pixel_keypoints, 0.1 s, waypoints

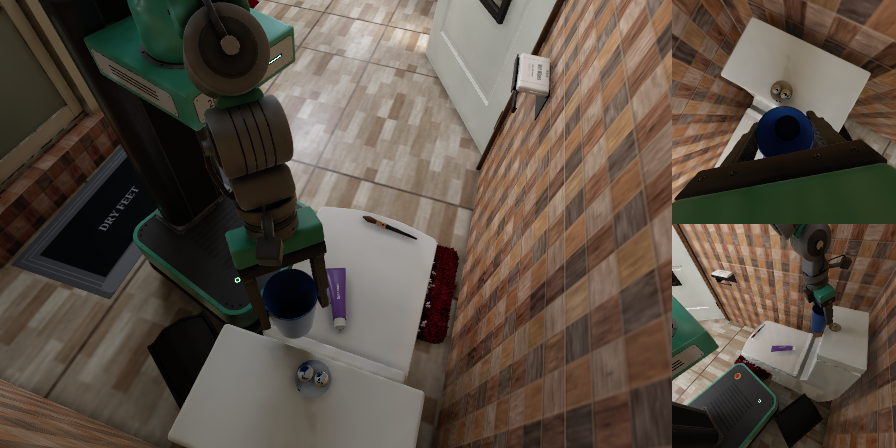R -60 118 550, 11 80 60, -92 31 -25, 75. Camera 1352, 3 -57 -82

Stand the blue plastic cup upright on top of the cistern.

R386613398443692406373722414
